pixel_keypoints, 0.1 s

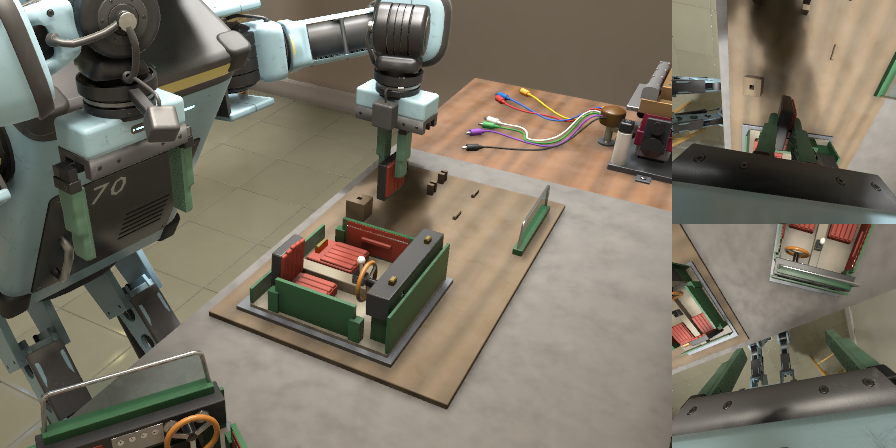R -199 -3 723, -2 86 51, -62 39 -68, 110. L 85 -87 1099, -2 86 51, 84 29 -45, 18. Base. Camera 609, 2 -86 -51

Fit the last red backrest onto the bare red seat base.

R286326500 L533303463536423469523417461
